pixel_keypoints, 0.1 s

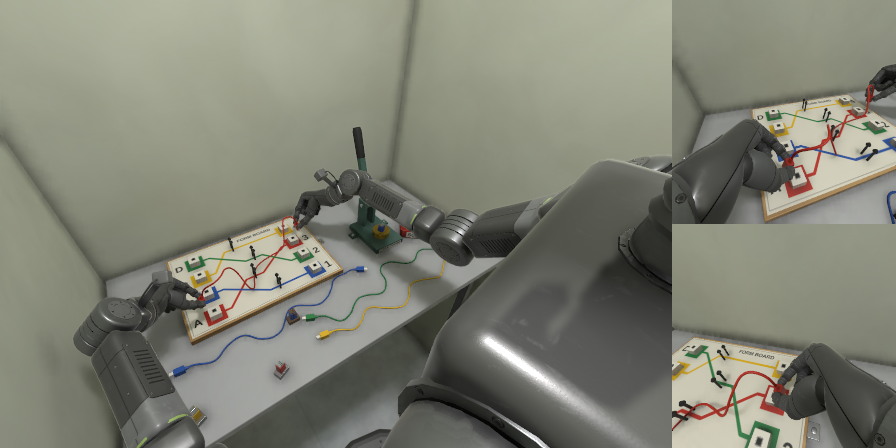R -114 -5 937, -52 83 20, -53 -50 69, 3, tips 15 33 124, 16 57 126, 7 44 66, -10 42 59, -21 41 54. L -315 175 715, 49 40 77, 55 55 -63, 1, tips 15 -36 125, 16 -59 125, 7 -45 63, -11 -43 56, -22 -42 51. Base. Camera 674, 1 -78 -63

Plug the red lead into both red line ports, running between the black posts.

R483450512460500504458496497t501506498i501495498m500500500r500499500l500500500 L315601508369615509367609503t502488496i502512496m500500500r500501500l500500500
